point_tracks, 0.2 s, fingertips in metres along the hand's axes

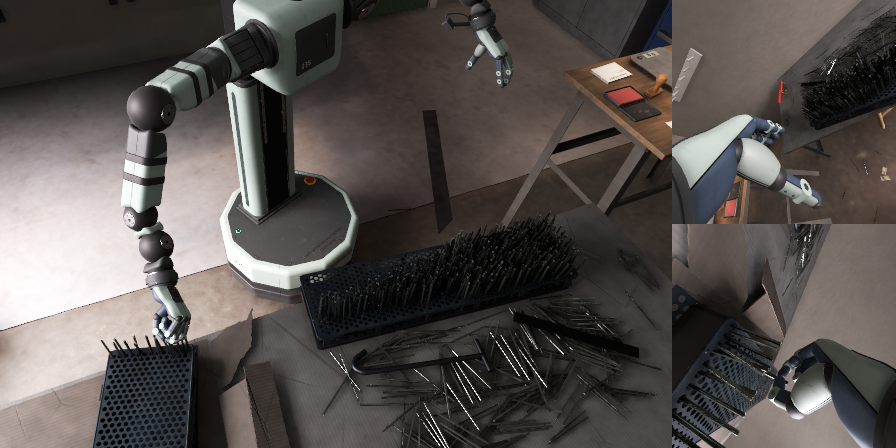R -358 246 1102, -38 92 -3, 89 36 -27, 0, tips 15 32 90, 16 45 92, 5 37 56, -8 35 50. L 373 -372 1321, -4 64 76, -73 -54 42, 81, tips 13 10 103, 18 -89 104, 3 -89 105, -11 -90 102. Base. Camera 1161, 4 -65 -76
0: (185.5, 287.9, 1.106)
1: (159.0, 339.3, 1.104)
2: (166.7, 343.4, 1.099)
3 thumb: (0.015, 0.032, 0.090)
4 index: (0.016, 0.045, 0.092)
5 middle: (0.005, 0.037, 0.056)
6 ring: (-0.008, 0.035, 0.050)
10: (497.7, 29.4, 1.229)
11: (467.7, 65.5, 1.342)
12: (501.9, 82.5, 1.300)
13 thumb: (0.013, 0.010, 0.103)
14 index: (0.018, -0.089, 0.104)
15 middle: (0.003, -0.089, 0.105)
16 ring: (-0.011, -0.090, 0.102)
base: (0.000, 0.000, 0.000)

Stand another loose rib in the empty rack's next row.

0: (187.3, 287.9, 1.117)
1: (160.1, 339.1, 1.111)
2: (167.7, 343.1, 1.105)
3 thumb: (0.015, 0.035, 0.089)
4 index: (0.016, 0.041, 0.090)
10: (497.8, 29.5, 1.229)
11: (467.7, 65.6, 1.342)
12: (502.0, 82.6, 1.300)
